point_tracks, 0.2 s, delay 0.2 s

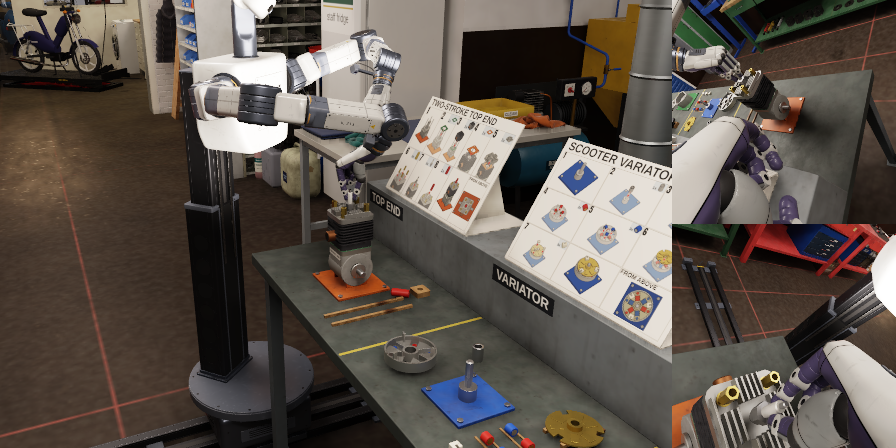R 38 -75 1672, 1 93 37, -90 -16 41, 0, tips 14 37 124, 19 56 127, 6 44 71, -10 40 63, -21 40 57. L 109 -295 2032, 0 93 36, 36 -34 87, 15, tips 17 -26 106, 17 -68 107, 7 -43 74, -10 -40 66, -22 -40 59. Base. Camera 787, -1 -93 -36
0: (349.9, 148.3, 1.627)
1: (353.4, 194.4, 1.668)
2: (346.3, 193.3, 1.676)
3: (0.014, 0.037, 0.124)
4: (0.019, 0.056, 0.127)
5: (0.006, 0.044, 0.071)
6: (-0.010, 0.040, 0.063)
7: (-0.021, 0.040, 0.057)
10: (370.8, 89.4, 1.989)
11: (371.8, 127.1, 2.047)
12: (368.4, 129.4, 2.017)
13: (0.017, -0.026, 0.106)
14: (0.017, -0.068, 0.107)
15: (0.007, -0.043, 0.074)
16: (-0.010, -0.040, 0.066)
17: (-0.022, -0.040, 0.059)
base: (0.000, 0.000, 0.000)

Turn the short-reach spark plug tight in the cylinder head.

0: (350.2, 148.9, 1.624)
1: (350.6, 195.9, 1.659)
2: (349.7, 193.4, 1.677)
3: (0.019, 0.054, 0.118)
4: (0.020, 0.034, 0.118)
5: (0.006, 0.044, 0.066)
6: (-0.010, 0.040, 0.059)
7: (-0.021, 0.040, 0.054)
10: (370.9, 89.5, 1.987)
11: (371.9, 127.2, 2.046)
12: (368.5, 129.6, 2.016)
15: (0.006, -0.043, 0.074)
17: (-0.021, -0.040, 0.059)
